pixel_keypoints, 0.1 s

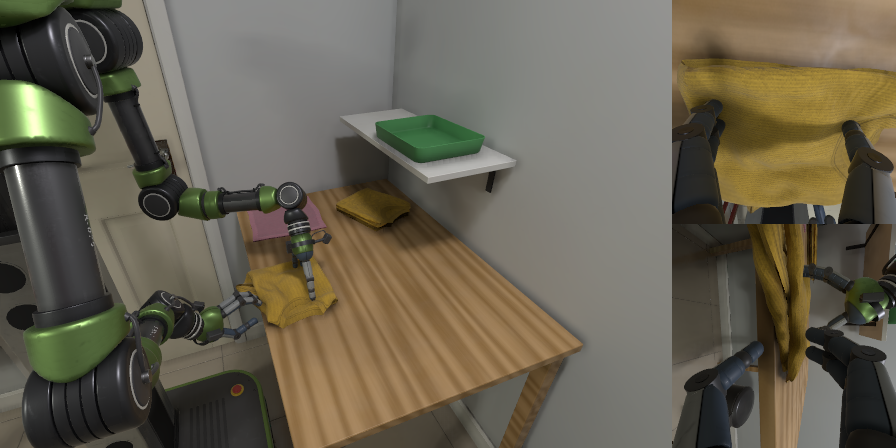R -213 225 905, 75 -12 65, 17 -91 -37, 46, tips 0 -32 145, 12 32 146, -12 31 146. L -88 154 1003, 3 85 53, 33 49 -81, 126, tips 0 75 145, 12 -74 147, -12 -74 147. Base. Camera 1457, -3 -85 -52

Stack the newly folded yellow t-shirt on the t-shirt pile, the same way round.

R373648500t500500501i500500500m500500500 L465528501t500500501i500501500m500501500
